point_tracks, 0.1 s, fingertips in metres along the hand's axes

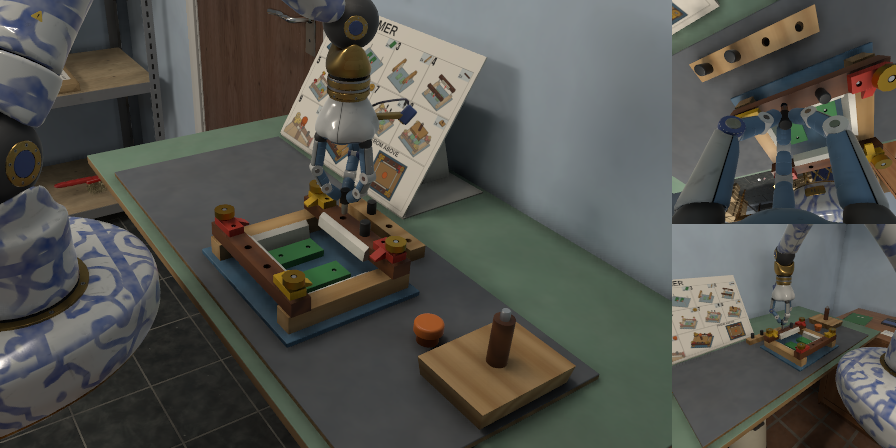R 14 -51 1050, -2 86 50, -31 47 -82, 10, tips 0 -12 146, 13 7 146, -11 6 146. Base. Camera 609, 3 -86 -51
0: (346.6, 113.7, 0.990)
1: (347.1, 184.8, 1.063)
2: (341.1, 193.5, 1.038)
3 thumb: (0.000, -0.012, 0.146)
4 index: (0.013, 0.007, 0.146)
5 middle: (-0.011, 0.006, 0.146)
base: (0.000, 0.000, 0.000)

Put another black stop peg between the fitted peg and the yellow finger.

0: (345.1, 115.3, 0.993)
1: (345.4, 187.8, 1.061)
2: (341.4, 193.6, 1.044)
3 thumb: (0.000, -0.002, 0.140)
4 index: (-0.003, -0.001, 0.137)
5 middle: (0.005, -0.003, 0.136)
